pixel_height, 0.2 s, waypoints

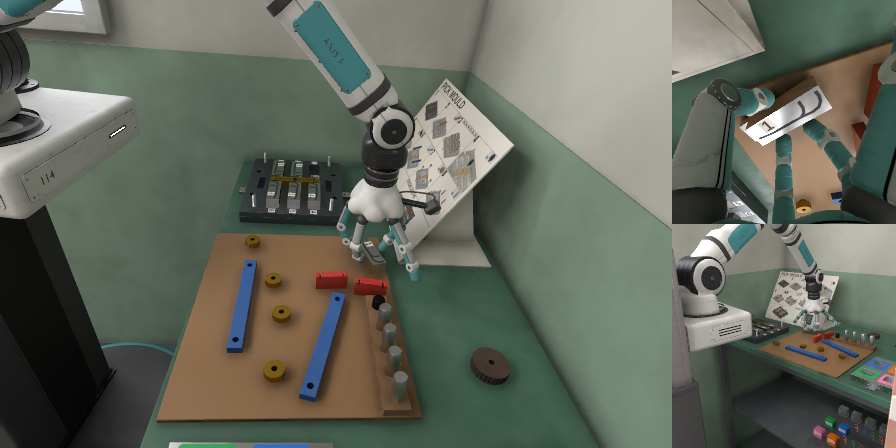R 100 466 609, 0 100 -1, -94 -1 -35, 41, tips 0 -29 147, 112 -36 129, 17 23 147, -17 23 147, -112 -36 129. Base. Camera 502, 4 56 83, 100 -8 0

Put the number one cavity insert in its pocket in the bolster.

R368249033t500500500i500500500m500500500r500500500l500500501 B500500500
